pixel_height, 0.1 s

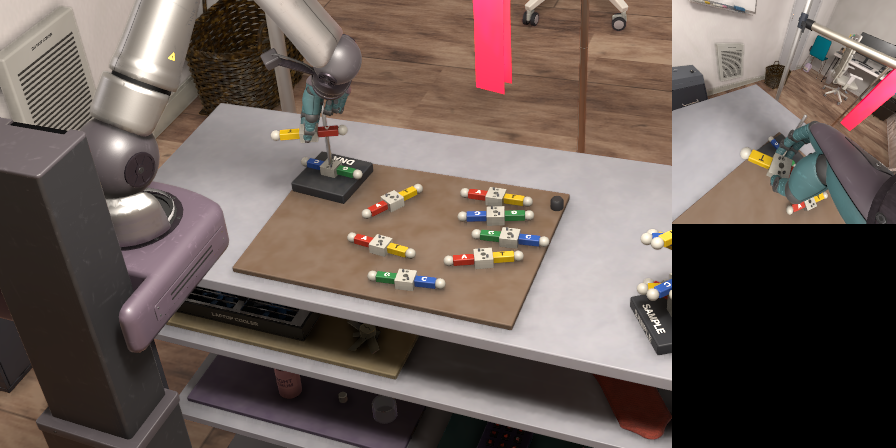R -160 967 1557, -31 95 2, 5 0 100, 26, tips 15 26 124, 24 67 125, 6 68 125, -10 42 56, -22 42 51. Base. Camera 1176, -7 60 79, 99 12 0

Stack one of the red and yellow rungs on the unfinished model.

R310088254500491500486t502517495i499490497m500493498r500500500l500500500 B500500500
